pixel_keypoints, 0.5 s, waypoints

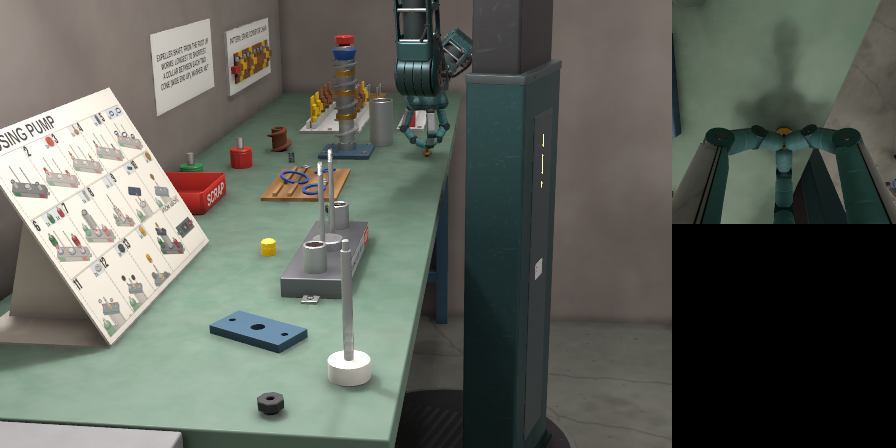R 211 -177 2114, 3 95 30, 91 10 -40, 3, tips 0 -10 137, 8 5 137, -9 5 137. Base. Camera 477, -3 -96 -29

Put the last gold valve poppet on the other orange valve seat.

R588295496586373496592373497t500505496i493496494m507496494 B500500501
